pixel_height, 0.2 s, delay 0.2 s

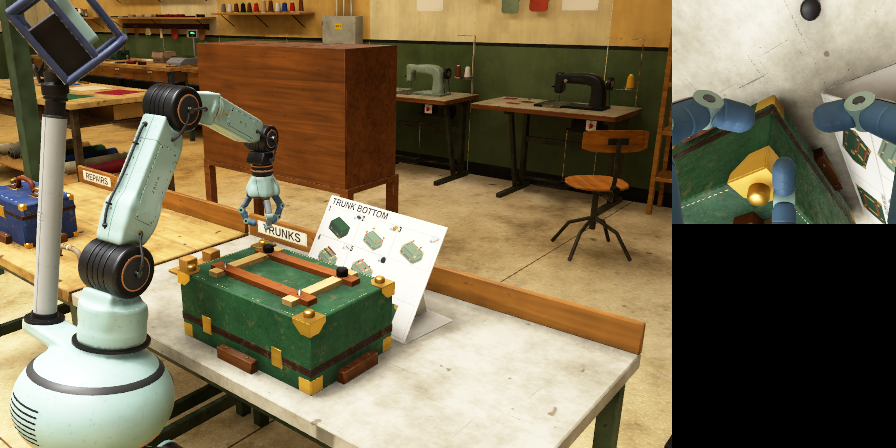R -208 582 1789, 0 100 -1, 98 0 -19, 44, tips 0 -30 133, 26 15 132, -26 15 132. Base. Camera 774, 0 31 95, 100 1 0

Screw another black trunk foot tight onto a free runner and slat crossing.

R263228174501466501501t500499500i500500500m500501500 B500500500
